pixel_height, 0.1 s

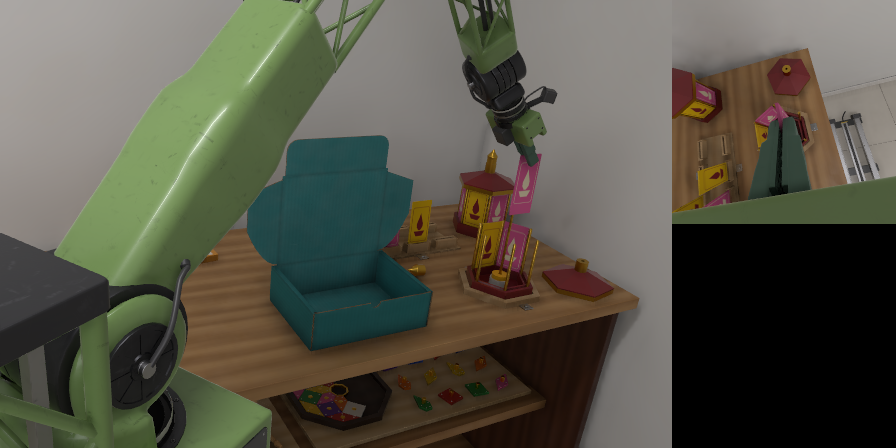R 439 374 1286, 54 80 27, 46 -1 -89, 2. Base. Camera 681, 4 39 92, 100 -9 0

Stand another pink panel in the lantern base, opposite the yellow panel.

R543187268500500500498 B500500500
